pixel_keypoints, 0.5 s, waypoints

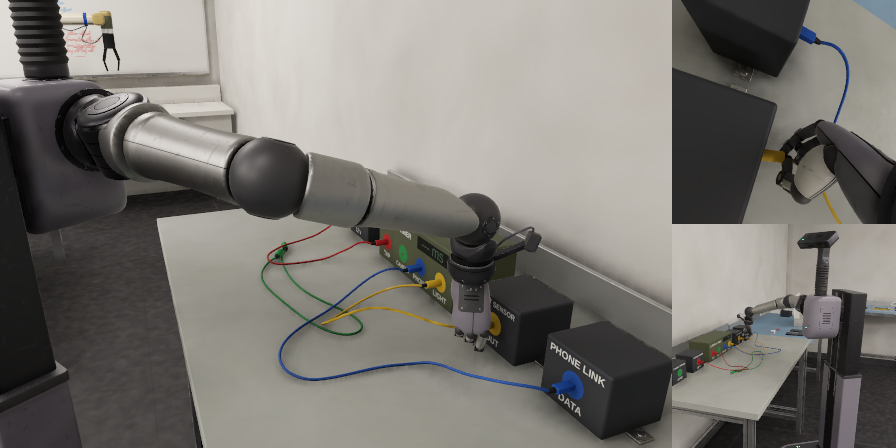R 214 164 834, 16 49 86, -13 87 -47, 0, tips 8 36 86, 16 48 93, 6 38 53, -8 35 47. Base. Camera 1292, -1 -94 -33

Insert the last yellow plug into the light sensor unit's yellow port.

R651613508644643509645666507t508505499i502487493m500500501r500500500 B500500501
